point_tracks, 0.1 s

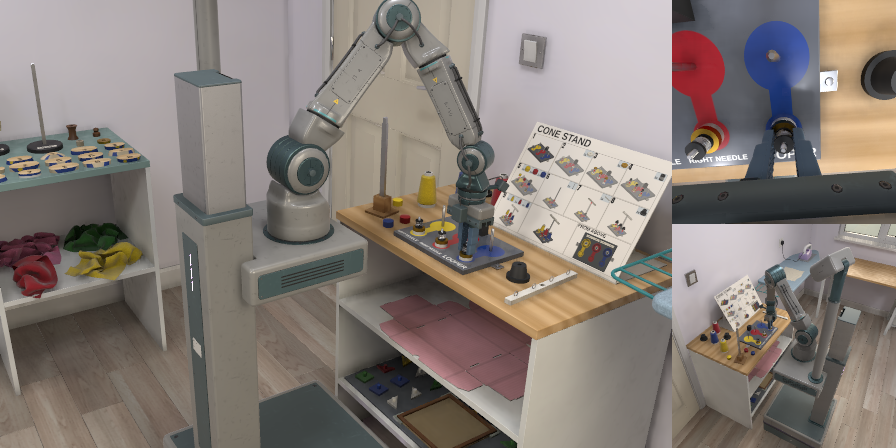R 312 55 1718, -2 92 40, 54 35 -77, 19. Base. Camera 1524, 1 -92 -39
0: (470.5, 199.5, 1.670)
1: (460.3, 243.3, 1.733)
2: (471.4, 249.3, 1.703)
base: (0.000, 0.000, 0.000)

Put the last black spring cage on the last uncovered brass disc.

0: (470.5, 199.4, 1.670)
1: (458.2, 242.1, 1.739)
2: (473.6, 250.4, 1.698)
